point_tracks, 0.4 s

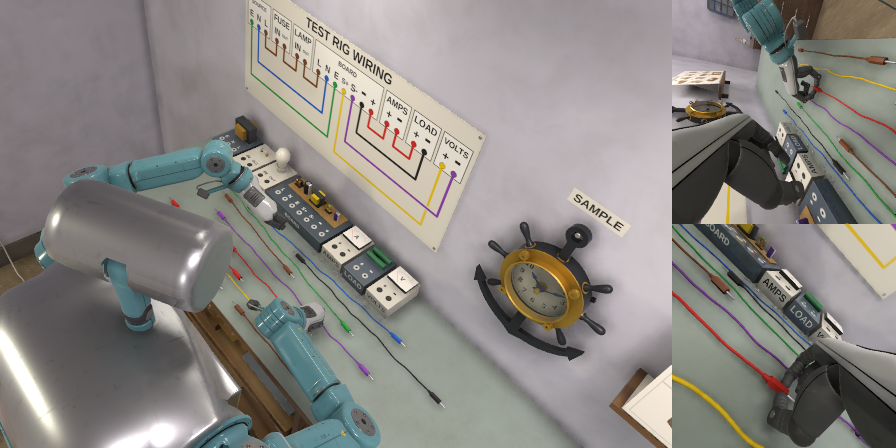R -71 265 1302, -8 64 76, 75 -46 47, 1, tips 18 34 106, 19 57 108, 6 44 67. L -148 -10 1308, 31 32 90, -66 -61 44, 16, tips 15 -25 124, 15 -68 125, 6 -43 74. Base. Camera 1136, 13 -67 -73
0: (308.1, 305.0, 1.211)
1: (302.7, 333.0, 1.297)
2: (309.4, 328.2, 1.307)
3: (0.018, 0.034, 0.106)
4: (0.019, 0.057, 0.108)
5: (0.006, 0.044, 0.067)
10: (253.8, 201.9, 1.201)
11: (271.1, 214.6, 1.316)
12: (279.8, 223.4, 1.301)
13: (0.015, -0.025, 0.124)
14: (0.015, -0.068, 0.125)
15: (0.006, -0.043, 0.074)
base: (0.000, 0.000, 0.000)

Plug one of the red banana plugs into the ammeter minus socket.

0: (308.4, 302.4, 1.203)
1: (303.1, 330.7, 1.289)
2: (309.6, 326.0, 1.299)
3: (0.018, 0.037, 0.105)
4: (0.019, 0.054, 0.106)
5: (0.006, 0.044, 0.065)
10: (253.8, 201.9, 1.201)
11: (271.1, 214.6, 1.316)
12: (279.9, 223.4, 1.301)
14: (0.015, -0.069, 0.125)
